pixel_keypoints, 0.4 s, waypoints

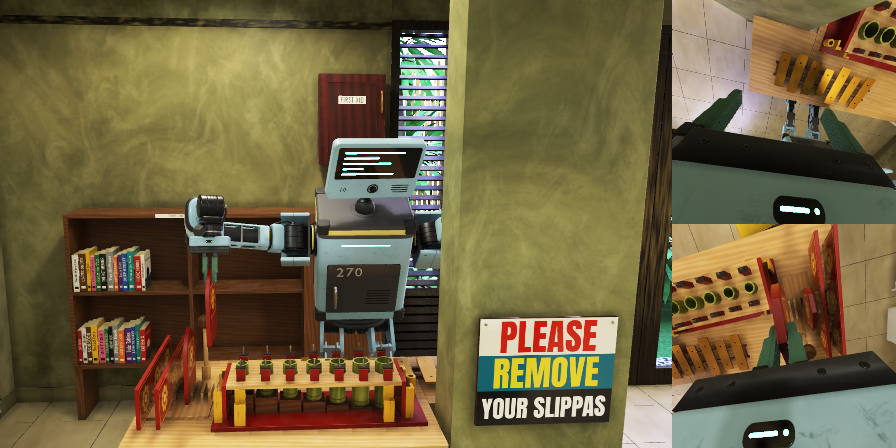R -361 157 1672, 1 100 -9, -100 1 -6, 11. L 389 14 1771, -1 99 17, -100 0 -7, 110. Base. Camera 1538, 1 -99 -17

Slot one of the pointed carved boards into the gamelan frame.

R424513491428575490421575490 L628447500 B500500500
